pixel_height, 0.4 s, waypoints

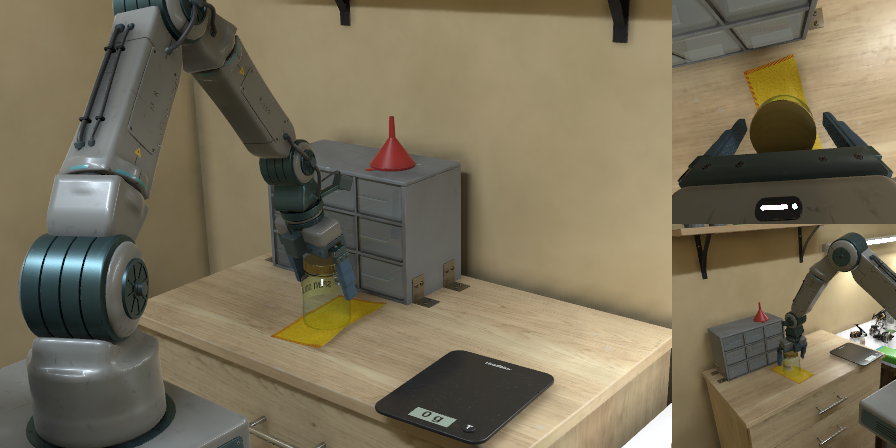R -43 584 1487, 21 96 19, 67 0 -75, 110. Camera 656, -1 31 95, 100 4 0

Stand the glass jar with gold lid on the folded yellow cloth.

R315244141
